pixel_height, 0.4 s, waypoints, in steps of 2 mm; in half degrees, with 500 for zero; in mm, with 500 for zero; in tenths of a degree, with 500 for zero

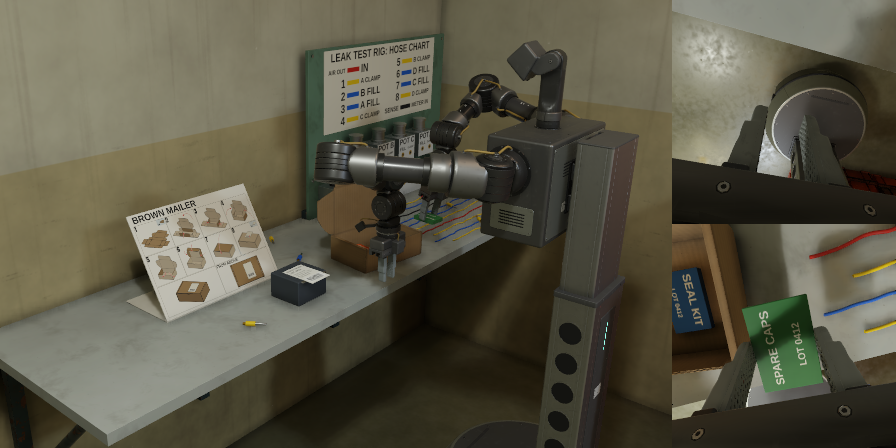R 314 799 2295, -17 97 17, 70 -1 71, 54. L 149 840 1888, 0 100 0, 63 0 77, 30. Base. Camera 1721, 0 34 94, 100 -1 0

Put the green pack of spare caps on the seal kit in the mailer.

R387215466500509501490 L385274440500500500500 B500500500
